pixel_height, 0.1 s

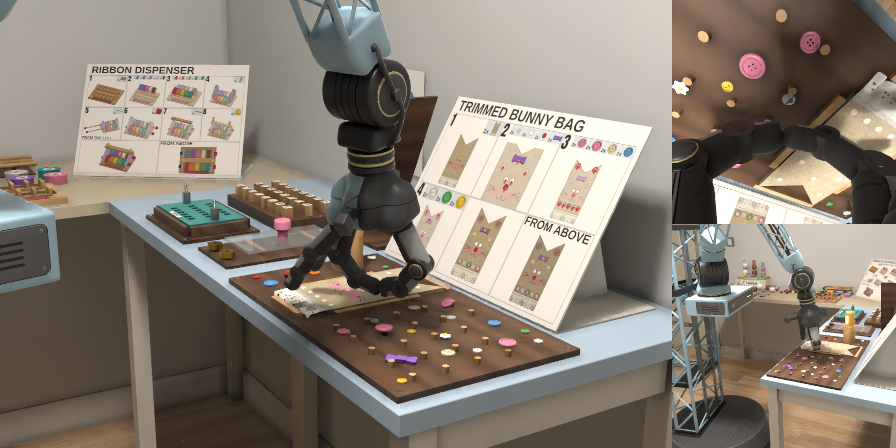R 59 386 1108, 8 99 15, -87 0 49, 0, tips 0 -12 158, 30 119 162, 0 9 160, -30 120 161. Base. Camera 426, 0 26 97, 100 0 0

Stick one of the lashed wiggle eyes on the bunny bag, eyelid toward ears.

R408291041497495494512t500493501i500506495m500509500r500505496 B500500500
